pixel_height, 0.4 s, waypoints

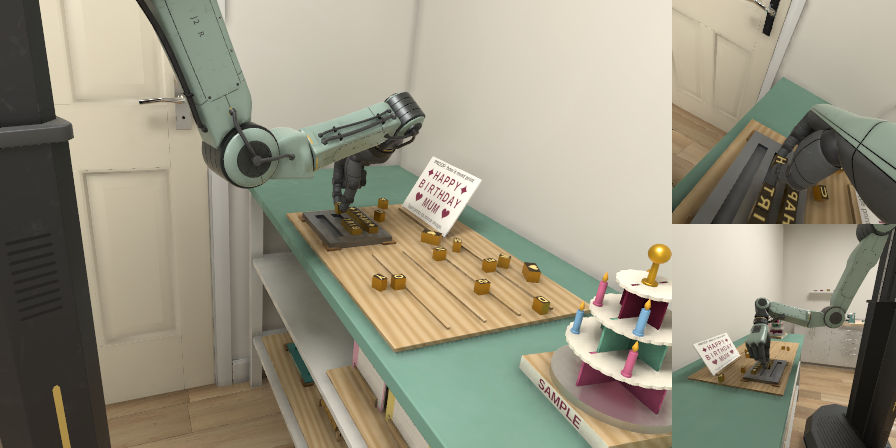R 36 384 1080, -17 98 -4, -37 -3 93, 3, tips 20 40 148, 22 70 150, 8 54 76, -13 52 68. Base. Camera 452, 2 38 93, 100 -6 0

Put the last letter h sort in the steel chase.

R340206056500500501497t501509497i501491497m500499501r500500500 B500500500
